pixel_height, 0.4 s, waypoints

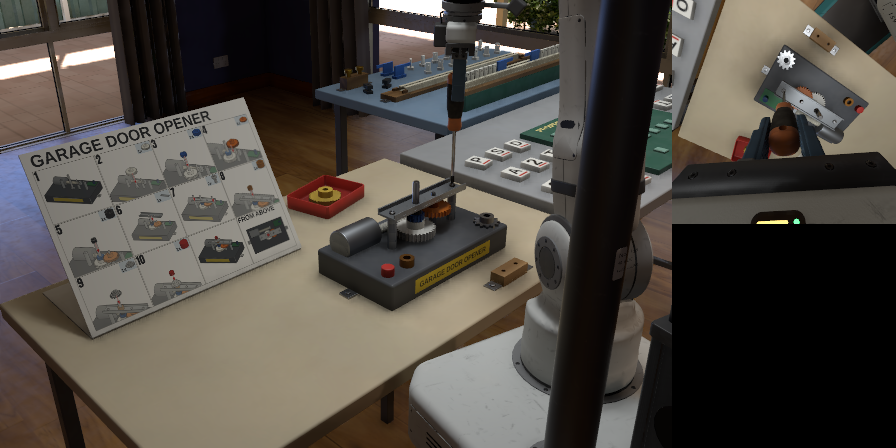R 201 350 1227, -1 100 1, -18 0 -98, 31. Base. Camera 645, -1 44 90, 100 3 0

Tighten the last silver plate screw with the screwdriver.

R457090294501396499491
